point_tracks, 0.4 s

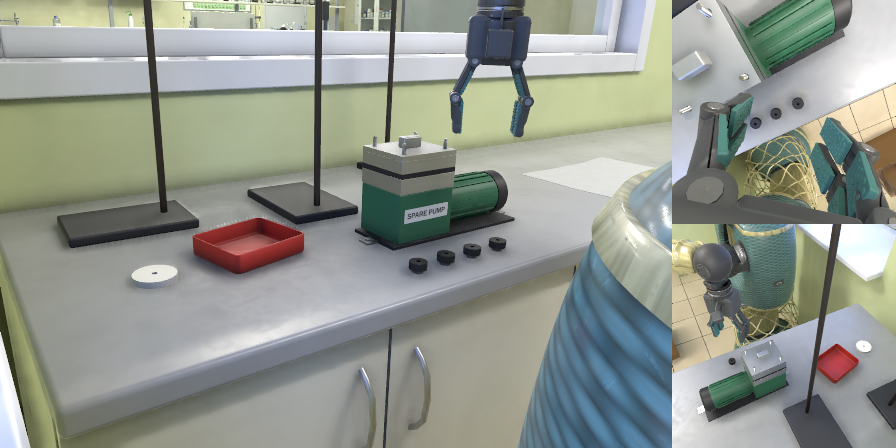R 221 -147 841, -3 94 33, 99 8 -15, 73. Camera 320, 2 -95 -32
0: (496.2, 35.7, 0.802)
1: (453.8, 120.3, 0.848)
2: (519.0, 123.9, 0.834)

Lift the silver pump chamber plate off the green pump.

0: (423.8, 33.8, 0.841)
1: (386.5, 110.9, 0.927)
2: (453.1, 122.3, 0.835)
